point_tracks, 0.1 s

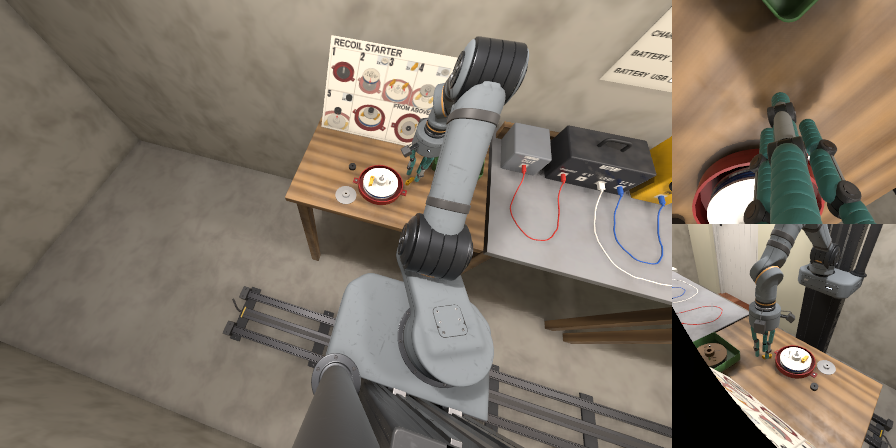R 279 -178 888, 0 43 90, 94 30 -14, 27. Base. Camera 1562, 0 -43 -90
0: (425.5, 148.5, 0.779)
1: (407.9, 170.5, 0.891)
2: (421.2, 174.1, 0.884)
base: (0.000, 0.000, 0.000)

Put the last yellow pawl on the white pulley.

0: (424.0, 151.9, 0.793)
1: (406.8, 173.1, 0.905)
2: (419.9, 176.7, 0.898)
